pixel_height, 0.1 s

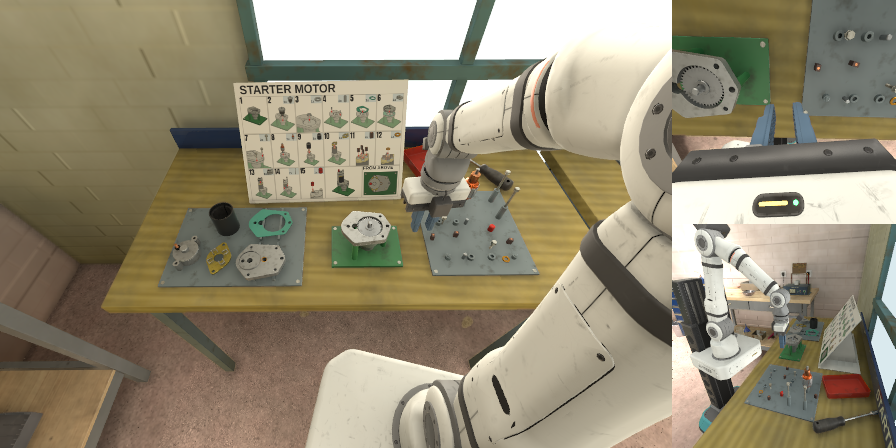R 184 499 388, -1 100 -1, 99 1 12, 21. Camera 605, 0 79 62, 100 0 0

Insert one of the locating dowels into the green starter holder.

R443231090501500499500
